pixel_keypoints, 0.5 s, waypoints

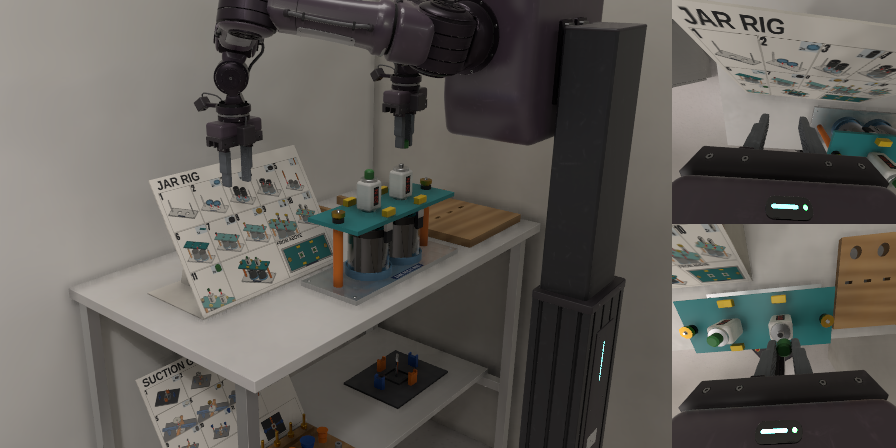R 156 -189 1691, -1 94 33, 65 -25 72, 21. L -203 -94 1509, 0 94 34, 65 -26 72, 42. Base. Camera 653, 0 -94 -33

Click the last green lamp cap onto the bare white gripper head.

R566302498560381500567379495 L398344500412426500389435500 B500500500
